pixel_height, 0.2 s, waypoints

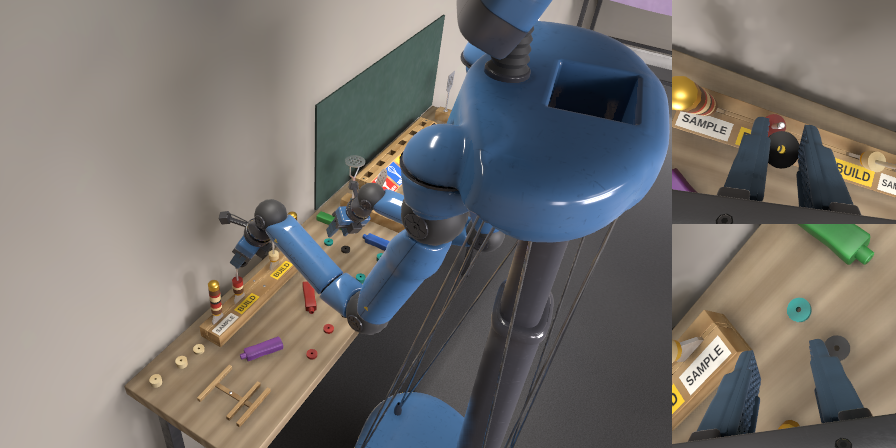R 40 1200 1408, -39 86 34, 88 24 41, 42. L -218 1092 1165, -42 87 27, 40 -9 91, 26. Base. Camera 1296, 2 64 77, 100 -3 0

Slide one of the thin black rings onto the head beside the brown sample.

R342229088513478486500 L239257205500500500475 B500500500
